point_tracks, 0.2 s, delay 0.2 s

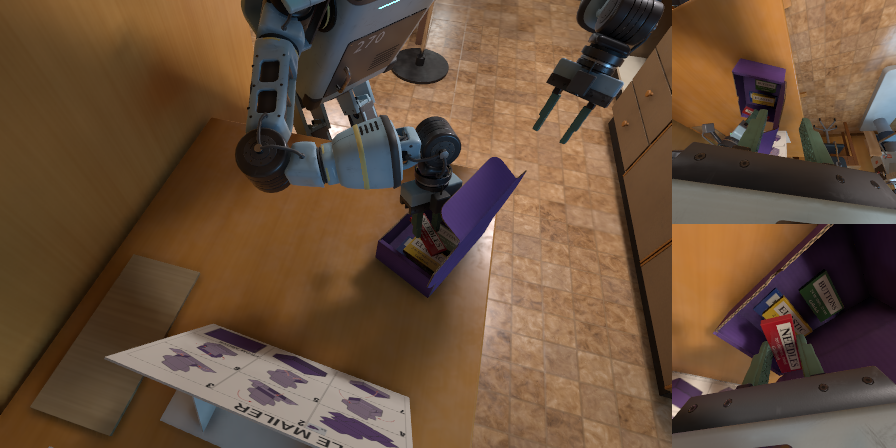R 193 9 819, 7 75 66, 93 -28 22, 34. L 426 -184 755, -32 79 52, 73 56 -40, 45. Base. Camera 1544, 1 -57 -82
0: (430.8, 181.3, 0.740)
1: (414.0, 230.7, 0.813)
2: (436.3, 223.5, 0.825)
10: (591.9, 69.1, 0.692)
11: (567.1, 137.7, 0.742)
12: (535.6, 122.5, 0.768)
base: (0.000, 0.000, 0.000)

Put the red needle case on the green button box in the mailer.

0: (447.1, 166.8, 0.766)
1: (438.6, 215.7, 0.840)
2: (450.4, 204.4, 0.859)
10: (592.1, 69.2, 0.692)
11: (567.2, 137.8, 0.742)
12: (535.7, 122.5, 0.768)
